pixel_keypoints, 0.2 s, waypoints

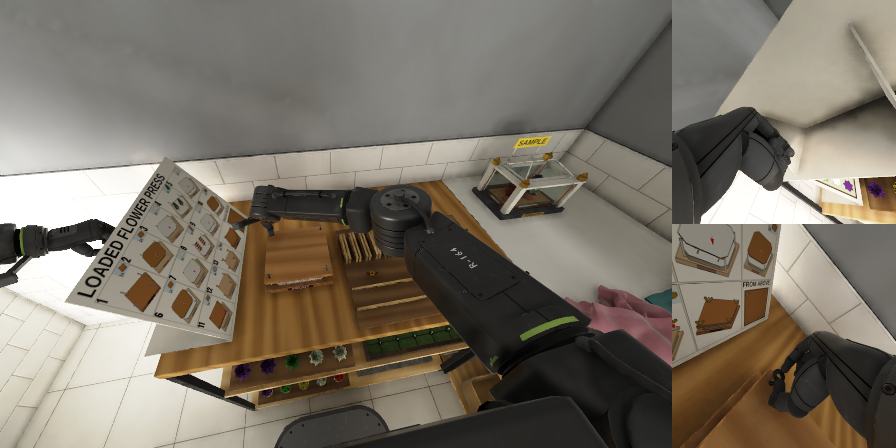R -201 17 686, 0 69 72, -37 -67 64, 6, tips 15 24 91, 15 48 92, 5 37 55, -8 35 50, -18 34 45. L -510 59 539, 30 46 84, -71 69 -13, 0, tips 17 -37 68, 15 -40 104, 5 -37 63, -9 -34 56, -19 -33 51. Base. Head -10 46. Camera 1397, 0 -70 -72

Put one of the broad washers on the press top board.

R425462499435509504433503495t501502499i501495497r500500500l501499501 L224500499284540498294529500t500500500i500500501m500500500r500500500l499500501 B500501500 E503500
